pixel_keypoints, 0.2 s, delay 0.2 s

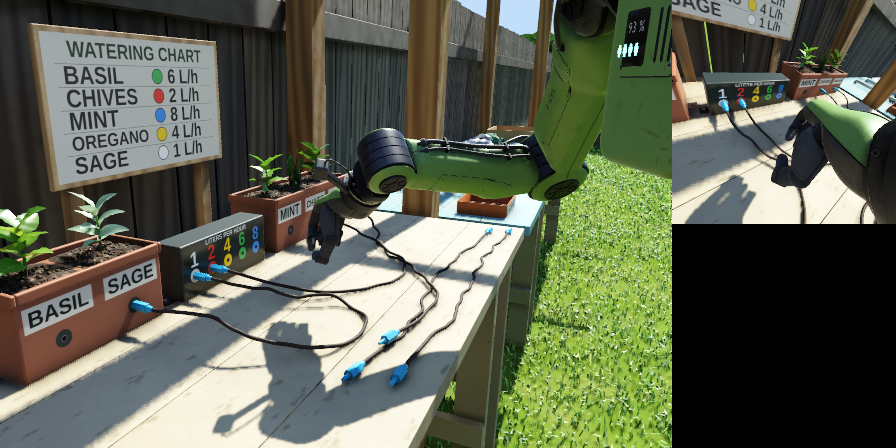R -37 53 846, -34 91 25, -23 -34 91, 14, tips 17 27 106, 17 67 107, 6 43 74, -10 40 66. Base. Camera 370, 0 -96 -26

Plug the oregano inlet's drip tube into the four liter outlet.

R534460459522580452508565454t500500500i500500500m500500499r500500500 B500500500
